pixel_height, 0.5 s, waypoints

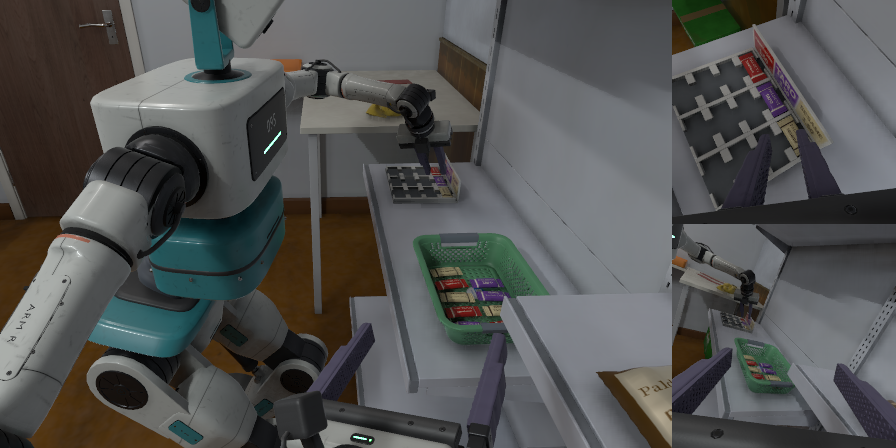R 90 338 346, 45 7 89, 87 -27 -41, 128. L 271 497 1174, 36 84 41, 90 -20 -39, 32. Base. Camera 589, 0 50 87, 100 1 0

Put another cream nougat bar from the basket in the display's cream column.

R426343250500500500500 L444197102506560509500 B500500500
